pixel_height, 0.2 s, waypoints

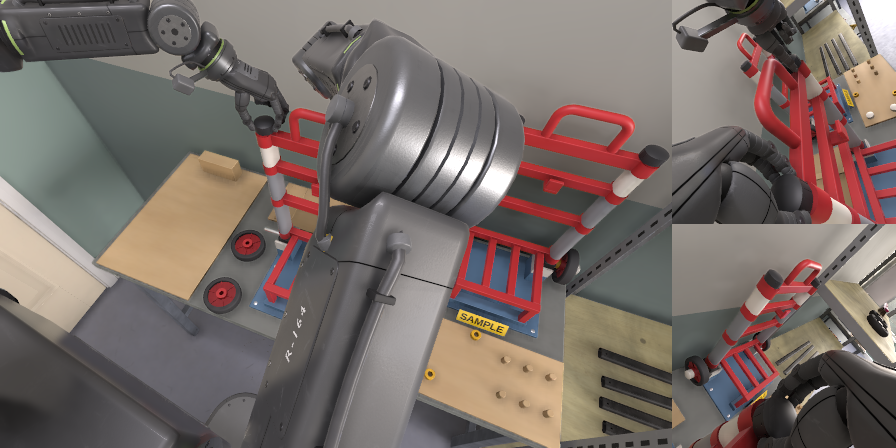R 86 436 430, 0 100 -1, 100 0 -10, 29, tips 13 18 104, 21 59 105, 5 59 106, -8 34 49, -18 34 44. L -130 435 516, 0 100 0, -100 0 -8, 27, tips 14 -19 104, 20 -58 105, 5 -60 105, -8 -34 49, -18 -34 44. Base. Camera 890, 0 83 56, 100 0 0

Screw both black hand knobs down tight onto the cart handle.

R387158455500502500485t503519495i498490497m500490497r500501498l500500500 L264123456500502500485t498482495i499508498m500510497r500499499l500499499 B500500500
